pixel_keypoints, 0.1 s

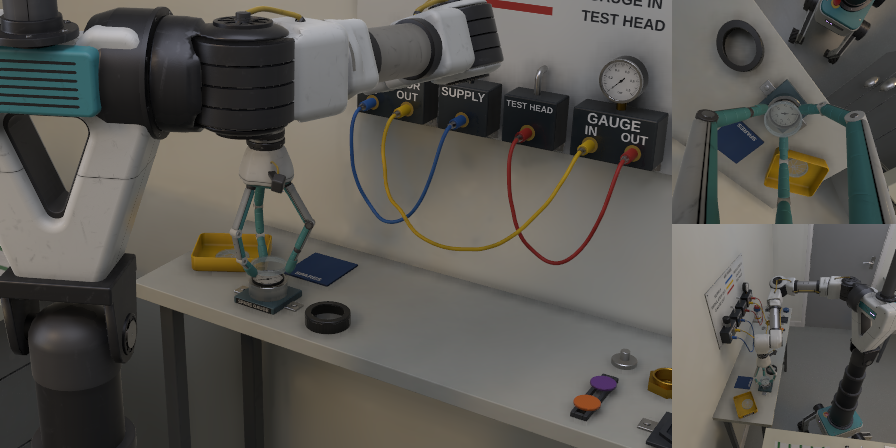R -109 65 1801, 0 92 40, -97 -10 22, 53, tips 0 -33 199, 27 16 199, -30 17 199. Base. Camera 841, 0 -92 -40

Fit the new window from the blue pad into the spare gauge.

R429459500449565501414559499t500513498i486492496m517487495 B500500500
